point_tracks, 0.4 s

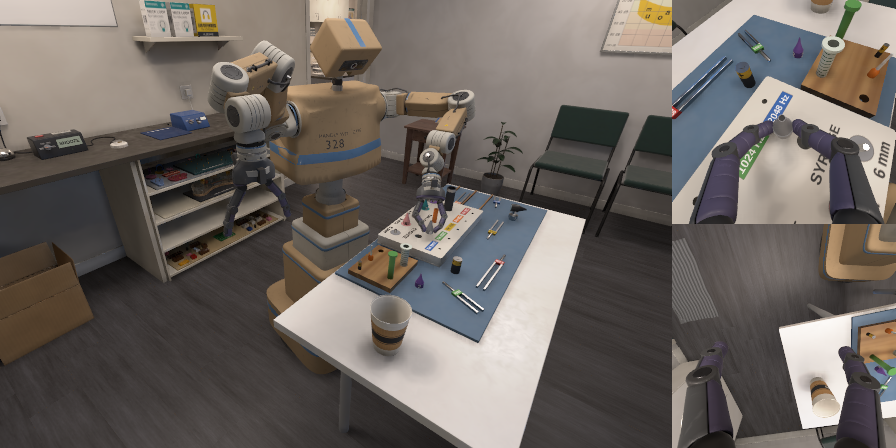R -174 -8 791, -2 87 49, 78 -29 55, 126, tips 0 -74 146, 0 74 147. L 297 13 1116, -11 96 -27, -99 -8 10, 17, tips 0 16 146, 0 -18 146. Base. Camera 634, 2 -87 -49
0: (252.9, 169.0, 0.732)
1: (227.2, 229.2, 0.751)
2: (285.9, 210.5, 0.831)
3: (0.000, -0.074, 0.146)
4: (0.000, 0.074, 0.147)
10: (429.7, 191.8, 1.148)
11: (422.4, 226.5, 1.118)
12: (434.4, 227.5, 1.114)
13: (0.000, 0.016, 0.146)
14: (0.000, -0.018, 0.146)
base: (0.000, 0.000, 0.000)

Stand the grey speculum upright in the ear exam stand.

0: (253.0, 168.9, 0.732)
1: (227.3, 229.1, 0.751)
2: (286.0, 210.5, 0.831)
10: (408.3, 188.5, 1.169)
11: (396.3, 221.3, 1.146)
12: (403.2, 222.7, 1.139)
13: (0.000, 0.010, 0.143)
14: (0.000, -0.010, 0.144)
